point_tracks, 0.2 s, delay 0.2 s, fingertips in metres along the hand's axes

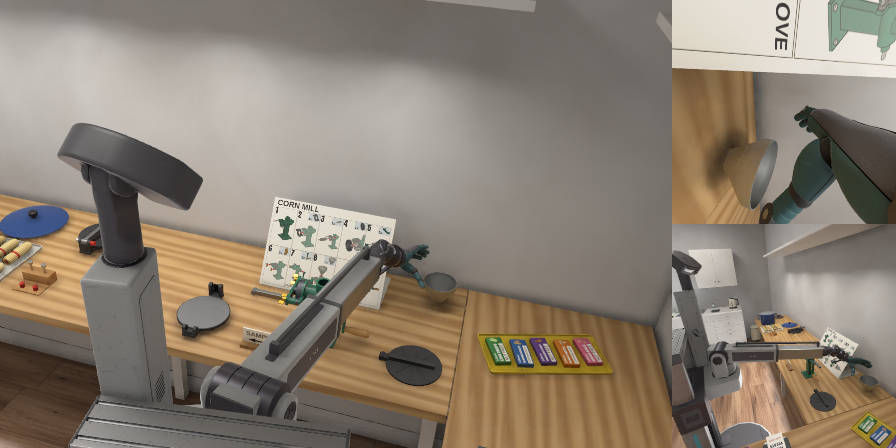R 291 161 2054, 77 59 24, 12 -50 86, 93, tips 15 -36 106, 21 129 101, 4 129 106, -13 128 103, -30 119 83. Base. Camera 1285, 5 -86 -51
0: (396.4, 250.9, 2.025)
1: (423.9, 282.2, 2.005)
2: (423.9, 262.5, 2.102)
3 thumb: (0.015, -0.036, 0.106)
4 index: (0.021, 0.129, 0.101)
5 middle: (0.004, 0.129, 0.106)
6 ring: (-0.013, 0.128, 0.103)
7 little: (-0.030, 0.119, 0.083)
base: (0.000, 0.000, 0.000)

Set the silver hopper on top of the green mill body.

0: (408.3, 259.8, 2.037)
1: (435.7, 291.1, 2.017)
2: (435.2, 271.1, 2.114)
3 thumb: (0.015, -0.019, 0.117)
4 index: (0.021, 0.111, 0.114)
5 middle: (0.004, 0.112, 0.120)
6 ring: (-0.013, 0.110, 0.116)
7 little: (-0.029, 0.106, 0.096)
